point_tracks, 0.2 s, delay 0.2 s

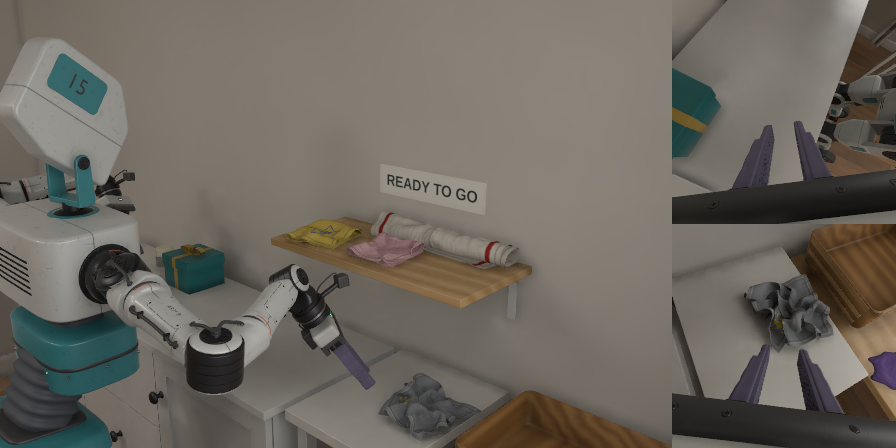R 58 307 1421, 57 75 33, 18 28 -94, 40. L -564 78 1966, 42 90 -7, -22 2 -98, 30. Base. Camera 839, -1 -96 -29
0: (329.6, 333.4, 1.381)
1: (360.5, 367.6, 1.449)
2: (366.9, 381.9, 1.393)
10: (116.9, 212.1, 1.975)
11: (129.5, 251.3, 1.941)
12: (138.3, 250.2, 1.990)
base: (0.000, 0.000, 0.000)

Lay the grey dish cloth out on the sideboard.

0: (339.8, 342.7, 1.394)
1: (368.3, 375.9, 1.464)
2: (376.4, 388.3, 1.415)
10: (116.8, 212.1, 1.974)
11: (129.4, 251.3, 1.941)
12: (138.3, 250.2, 1.990)
